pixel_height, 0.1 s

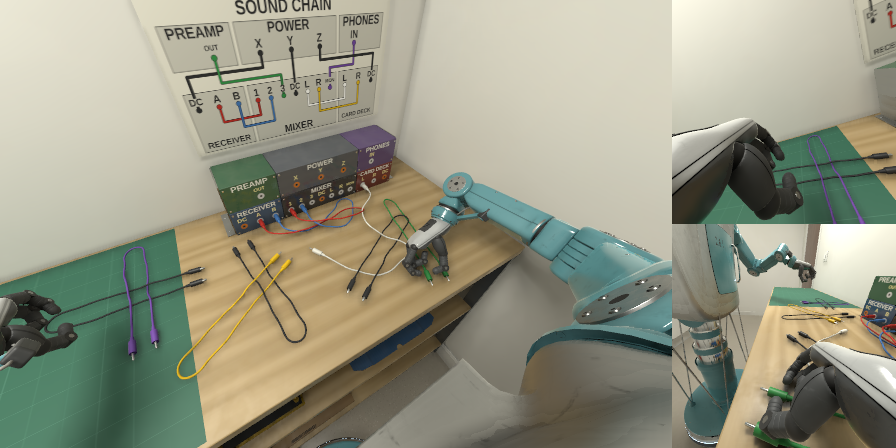R 216 509 334, 9 79 -60, -99 1 -14, 15, tips 22 25 106, 18 66 108, 6 44 67. L -436 393 175, 5 88 47, 74 29 -61, 12, tips 17 -28 107, 17 -66 108, 6 -44 74. Base. Head -31 45. Camera 512, 0 71 71, 100 0 0

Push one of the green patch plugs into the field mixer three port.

R425276000500500501505t493496500i500501500m500500506 L065318119500500500499t499500500i500500500m500500500 B500500500 E501500
